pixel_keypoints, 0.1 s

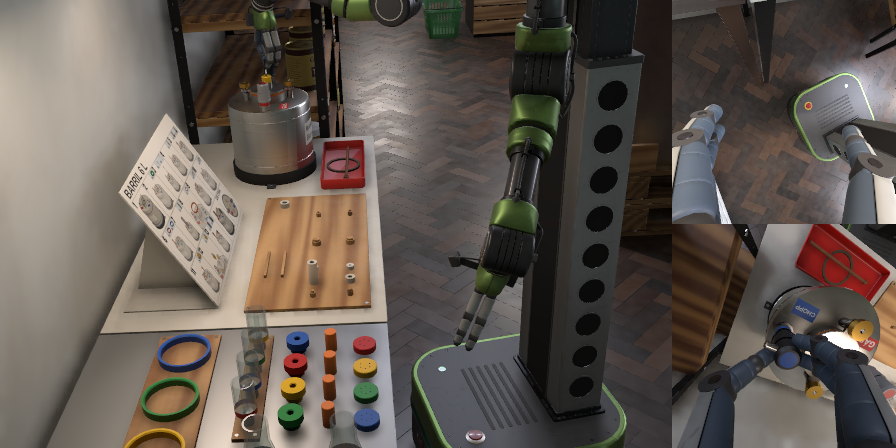R -182 -436 2104, 9 91 41, 51 31 -80, 17, tips 0 -16 144, 12 17 146, -12 18 146. L 259 169 1472, -20 74 65, 35 -56 75, 126, tips 0 75 145, 12 -74 147, -12 -74 147. Base. Camera 868, -6 -88 -47

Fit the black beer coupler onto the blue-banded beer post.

R426193502431260499434262505t500533482i500468482m500469483 L657566500644597500627672500 B500500500
